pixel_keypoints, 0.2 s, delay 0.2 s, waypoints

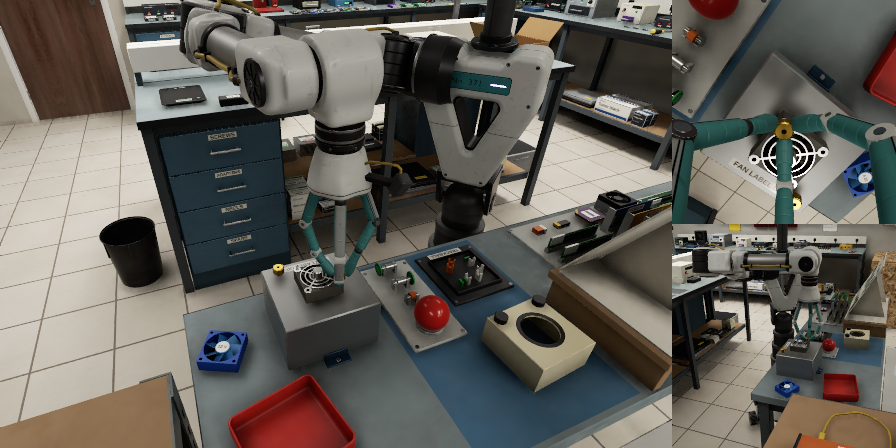R 5 72 615, 0 83 56, -86 29 -42, 12, tips 0 -12 199, 10 8 199, -11 7 198. Camera 531, 0 -83 -56

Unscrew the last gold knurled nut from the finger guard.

R503469501504565503502579498t500512496i485489493m517492493
